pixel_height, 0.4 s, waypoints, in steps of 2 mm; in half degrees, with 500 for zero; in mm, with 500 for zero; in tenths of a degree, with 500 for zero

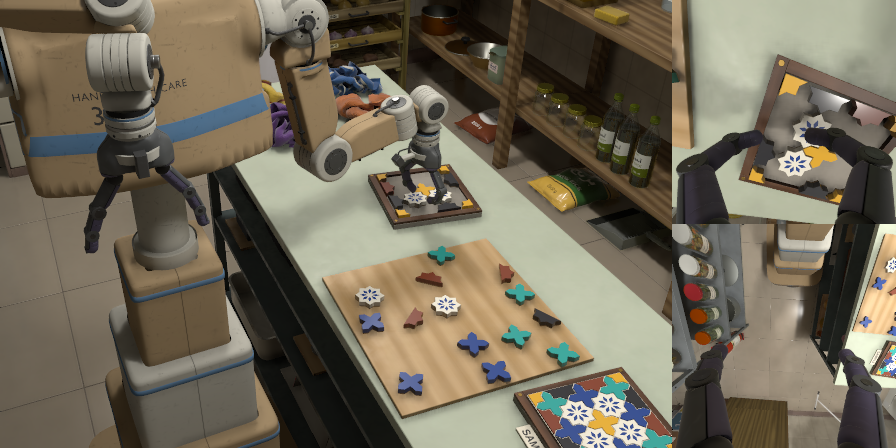R -247 604 843, 0 100 0, 91 0 41, 126, tips 0 -74 146, 0 74 147. L 195 990 1504, 0 100 0, -60 0 80, 43, tips 0 30 130, 0 -30 131. Base. Camera 1843, 0 58 82, 100 0 0

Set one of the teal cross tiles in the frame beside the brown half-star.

R147229619 L438236423500502500494t500498500i500503500 B500500500
